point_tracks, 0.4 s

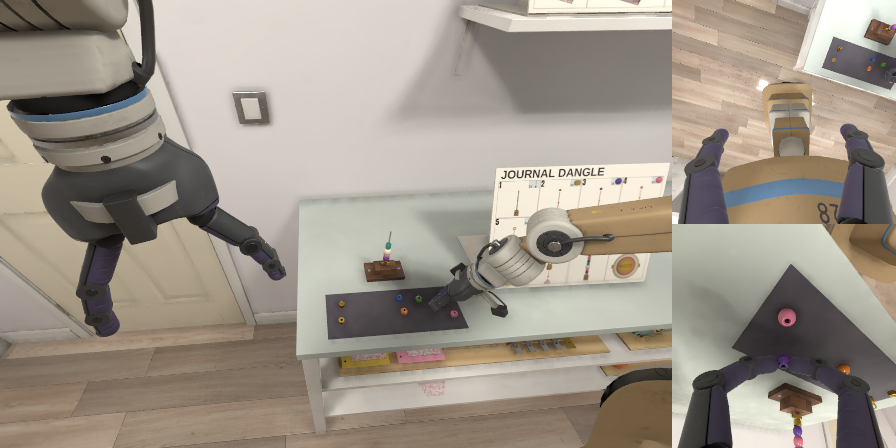R 245 176 679, -25 49 84, -76 44 -48, 10, tips 0 -14 130, 0 12 130. L -129 65 262, 0 74 67, 92 -27 29, 126, tips 0 75 146, 0 -74 147. Base. Camera 608, 0 -74 -67
0: (469.2, 280.6, 0.578)
1: (440.4, 293.0, 0.686)
2: (433.2, 300.0, 0.672)
3: (0.000, -0.014, 0.130)
4: (0.000, 0.012, 0.130)
10: (134.2, 185.1, 0.182)
11: (273.1, 267.9, 0.284)
12: (104.8, 321.5, 0.241)
13: (0.000, 0.075, 0.146)
14: (0.000, -0.074, 0.147)
base: (0.000, 0.000, 0.000)

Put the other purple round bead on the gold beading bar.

0: (455.8, 252.7, 0.562)
1: (427.4, 271.0, 0.667)
2: (422.3, 275.6, 0.657)
3: (0.000, -0.011, 0.128)
4: (0.000, 0.008, 0.128)
10: (133.8, 185.1, 0.182)
11: (272.8, 267.7, 0.284)
12: (104.6, 321.3, 0.241)
